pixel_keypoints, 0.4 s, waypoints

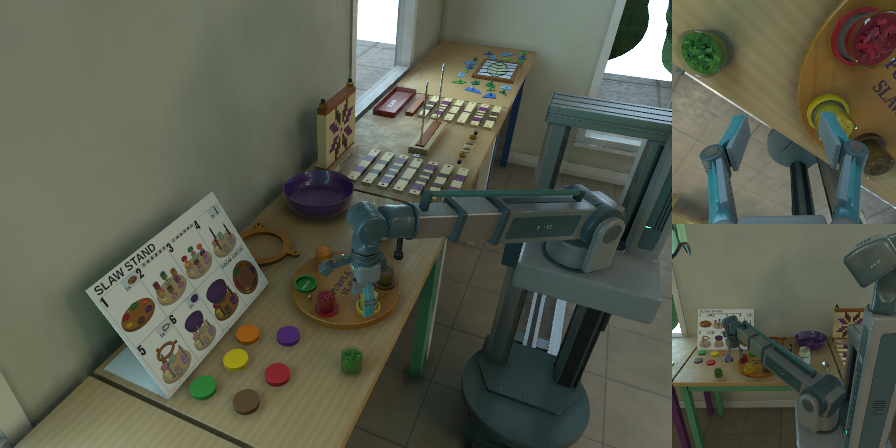R 64 182 1221, -1 81 58, -29 -56 78, 66. Base. Camera 971, 0 -82 -58

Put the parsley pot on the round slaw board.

R517614437524696437507651443 B500500500
